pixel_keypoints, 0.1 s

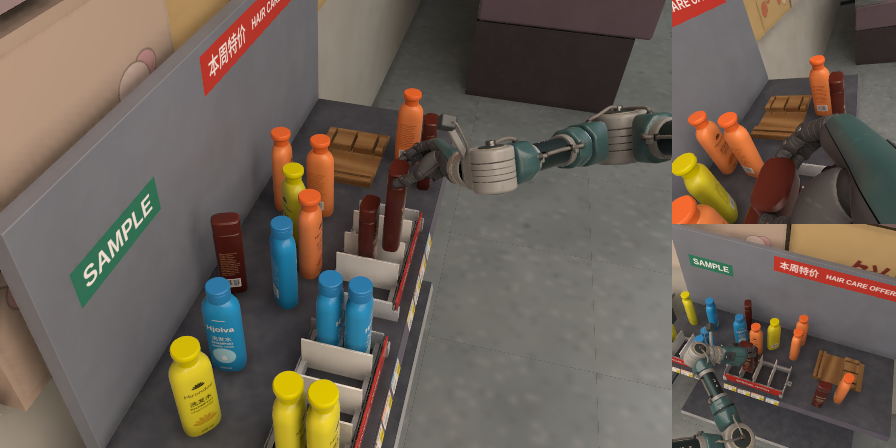R 124 -98 1164, -74 34 58, 28 -64 72, 49, tips 15 16 124, 23 80 125, 6 79 125, -10 42 56, -22 42 51. Base. Camera 975, 1 -76 -65

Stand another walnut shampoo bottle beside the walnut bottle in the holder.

R618387504561438508566413499t502524495i499488498m500488497r500500501l500500500 B500500500
